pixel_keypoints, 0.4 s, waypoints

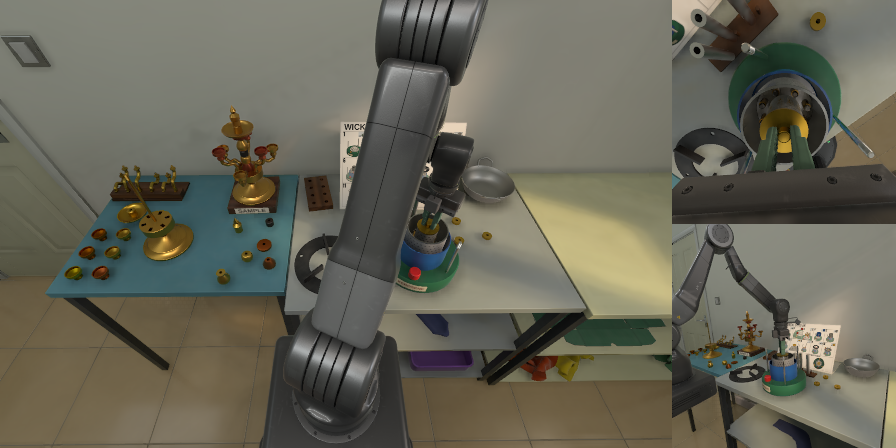R 254 -4 825, 0 67 74, 81 44 -39, 15. Base. Head 0 48. Camera 1575, 0 -67 -74

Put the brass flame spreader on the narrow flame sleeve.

R603448502584492505600502500 B500500500
